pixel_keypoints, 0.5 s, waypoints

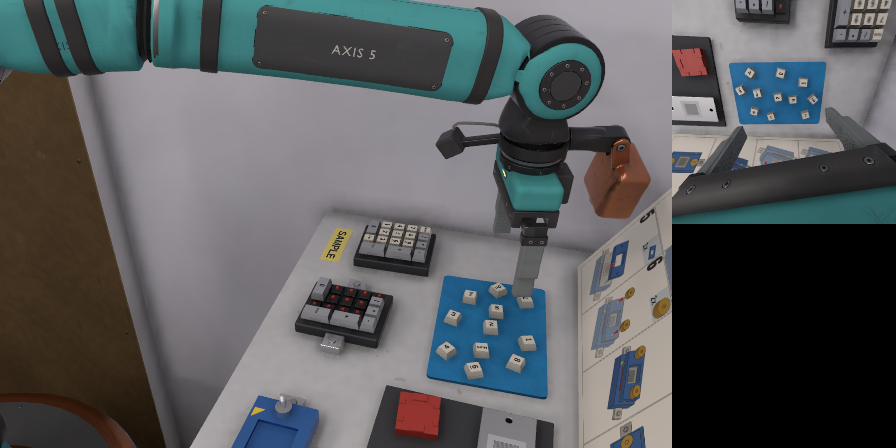R 206 33 735, 1 82 57, 3 -57 82, 110. Camera 566, -1 -82 -57

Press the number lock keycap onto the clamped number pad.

R697417506692603506670503505
